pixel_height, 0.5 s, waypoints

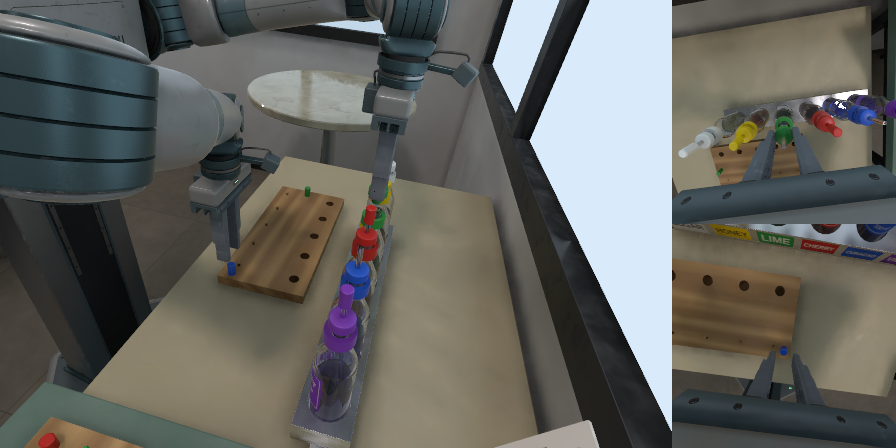R -162 471 545, 0 100 0, -24 0 -97, 30. L 101 301 530, 0 100 0, -24 0 -97, 31. Base. Camera 559, 6 59 81, 100 -9 0

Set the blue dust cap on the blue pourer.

R230260057500501500500 L377195240500501501490 B501500500
